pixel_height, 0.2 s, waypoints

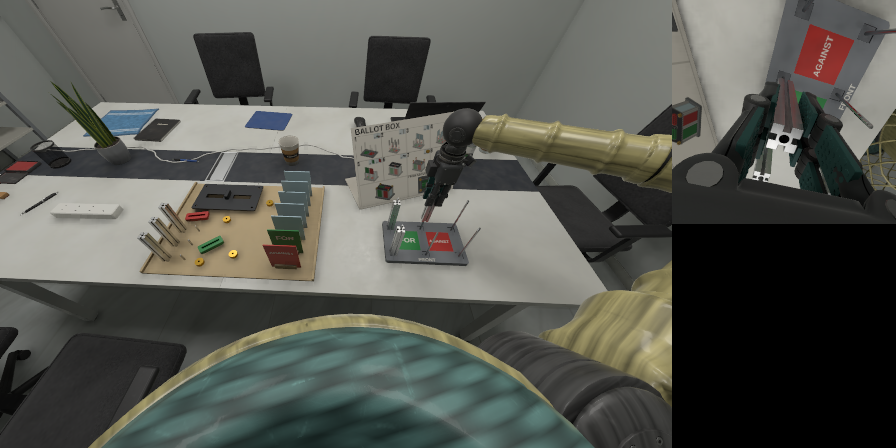R 305 538 542, 0 100 -2, -4 -2 -100, 21. Base. Head -15 51. Camera 710, 0 78 63, 100 0 0

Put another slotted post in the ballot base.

R430202146501500501479 B500500500 E500500
